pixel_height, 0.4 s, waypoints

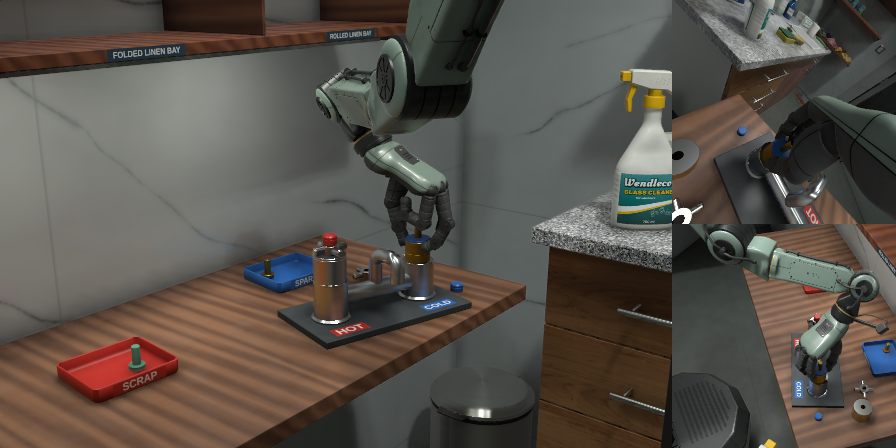R 128 407 1266, 0 100 -1, 90 0 -44, 29, tips 28 31 148, 32 80 151, 7 77 149, -13 49 72. Camera 517, 0 29 96, 100 1 0

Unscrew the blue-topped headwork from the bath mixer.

R417237111501427501485t496550476i495468488m500478489r500501497
